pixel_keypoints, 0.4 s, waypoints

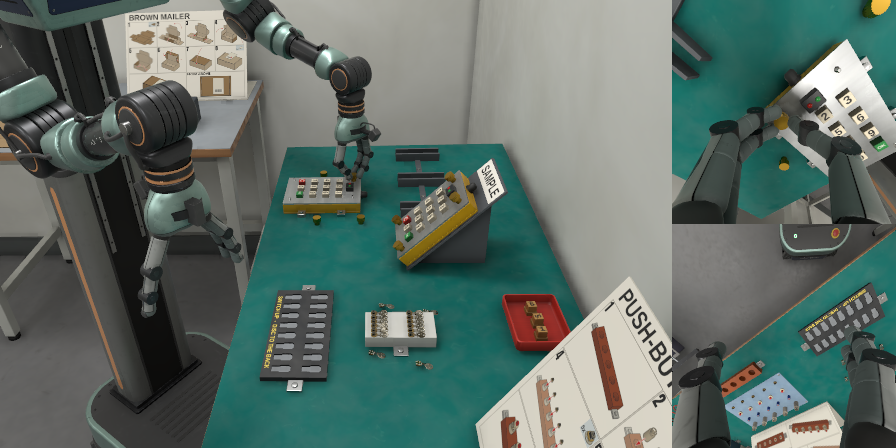R -198 73 790, 4 84 54, 61 -45 66, 126, tips 0 -75 146, 12 74 147, -12 74 147. L 40 -122 1358, 4 84 53, -75 38 -54, 7, tips 0 13 145, 12 -11 146, -12 -13 146. Base. Camera 679, -4 -84 -54

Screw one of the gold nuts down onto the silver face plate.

R340465500 L515350501512421508520421494t500492497i500505498m500506498 B500500500
